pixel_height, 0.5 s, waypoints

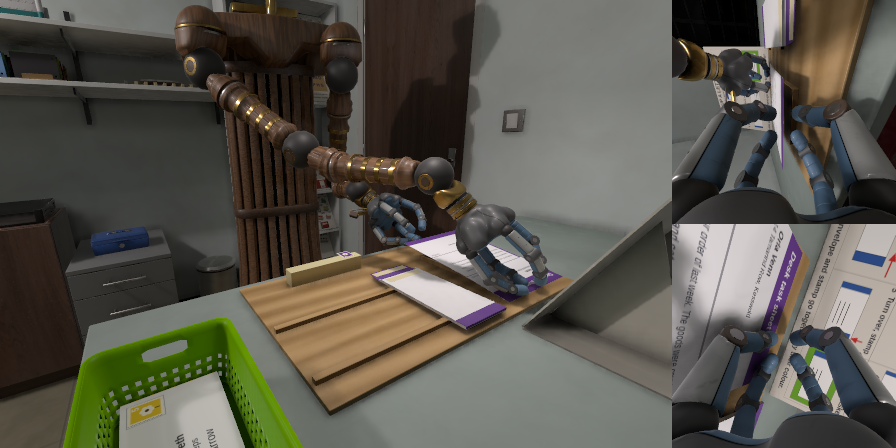R 383 287 600, 61 70 -35, 8 -50 -86, 32, tips 0 -26 179, 26 0 179, 0 26 179, -26 0 179. L 212 271 874, 51 31 -81, -72 67 -19, 37, tips 0 29 179, 28 0 179, 0 -28 179, -28 0 178. Base. Camera 330, -1 26 96, 100 2 0

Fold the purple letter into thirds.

R527278042500500500500t500499500i500500500m500500500r500500500 L412232060500500500501t500500500i500500500m500500500r500500500 B500500500
